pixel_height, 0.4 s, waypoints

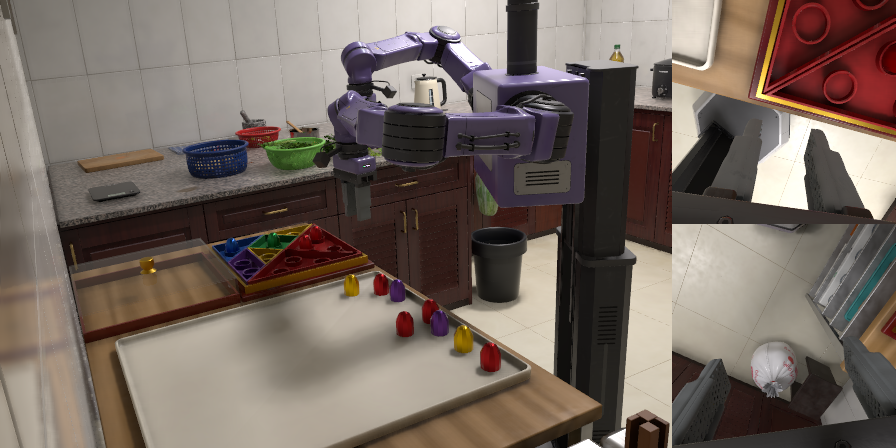R 49 303 1611, 0 100 0, -42 0 -91, 94. L 15 385 1266, 0 100 0, -52 0 85, 37. Base. Camera 502, -2 31 95, 100 8 0

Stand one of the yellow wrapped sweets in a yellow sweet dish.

R363142200500500500500 L356213117501501501502 B500500500
